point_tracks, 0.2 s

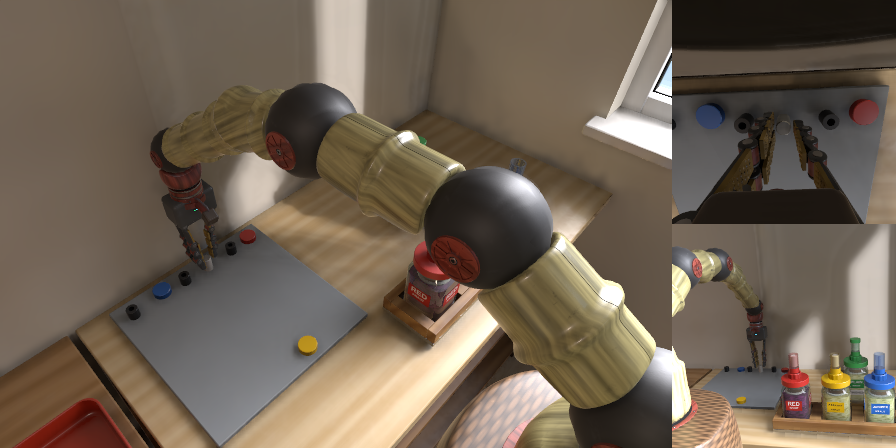R -290 65 1075, 1 72 70, 70 -50 51, 25. Base. Camera 854, -1 -72 -70
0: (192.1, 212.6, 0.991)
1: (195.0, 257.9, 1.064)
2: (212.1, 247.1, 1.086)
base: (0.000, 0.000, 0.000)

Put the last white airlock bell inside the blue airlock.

0: (192.2, 212.6, 0.992)
1: (196.8, 256.8, 1.066)
2: (210.3, 248.2, 1.084)
